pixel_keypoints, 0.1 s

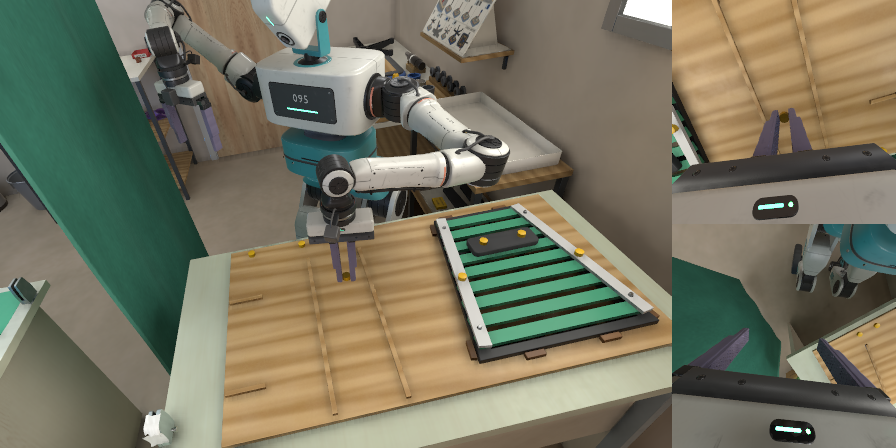R -380 -229 1050, 10 76 64, 87 25 -43, 128. L 22 112 840, 9 77 64, -100 8 5, 18. Base. Camera 724, -10 -76 -64

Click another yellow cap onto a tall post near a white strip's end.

R348313500345370500382382500 L529521473528583475536582476 B500500500
